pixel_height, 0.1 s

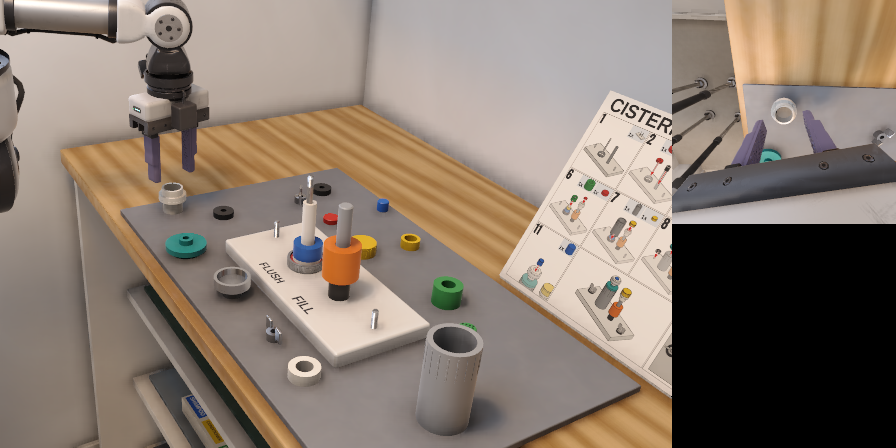R -216 513 1113, 0 100 0, 69 0 73, 52. Base. Camera 595, 3 47 88, 100 -7 0

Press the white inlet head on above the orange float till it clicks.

R170168080500500500500 B500500500
